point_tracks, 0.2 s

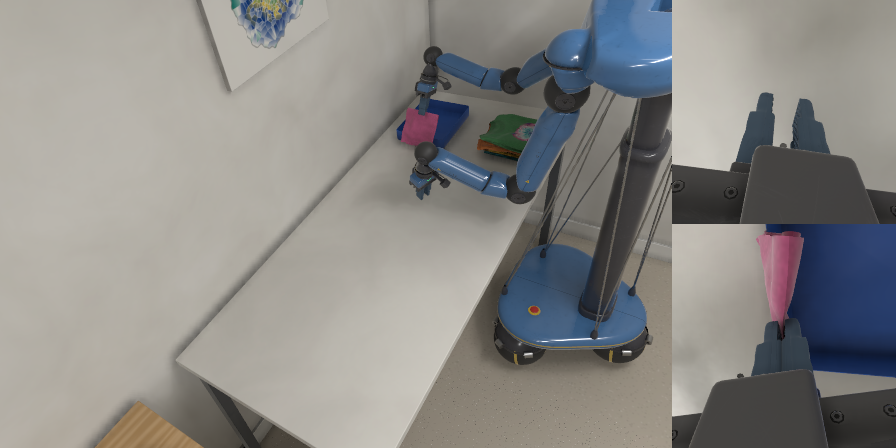R 355 -461 2093, -9 84 53, 53 -40 74, 4. L 316 -111 1849, 10 54 84, 80 -54 25, 20. Base. Camera 2086, -16 -72 -68
0: (427.1, 81.7, 2.029)
1: (420.4, 111.3, 2.084)
2: (422.8, 109.9, 2.102)
10: (423.5, 171.7, 1.749)
11: (426.2, 189.5, 1.854)
12: (417.9, 195.2, 1.844)
base: (0.000, 0.000, 0.000)

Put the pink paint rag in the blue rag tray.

0: (429.2, 81.5, 2.046)
1: (422.3, 111.0, 2.099)
2: (424.3, 110.0, 2.115)
